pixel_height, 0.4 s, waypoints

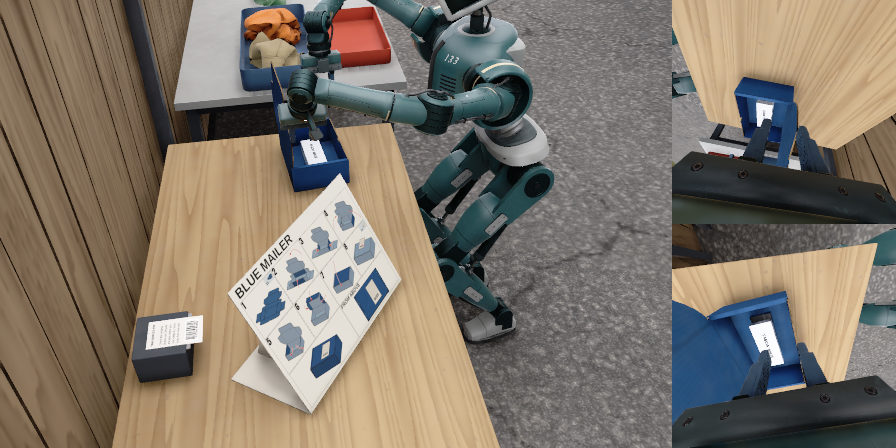R -85 902 1758, 3 99 -16, 98 1 22, 38. L -132 855 1449, -10 88 46, -98 -2 -18, 36. Base. Camera 1086, -3 62 79, 100 5 0

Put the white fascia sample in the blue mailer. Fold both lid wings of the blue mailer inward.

R321062245476499494499 L293139219506494500500 B500500500
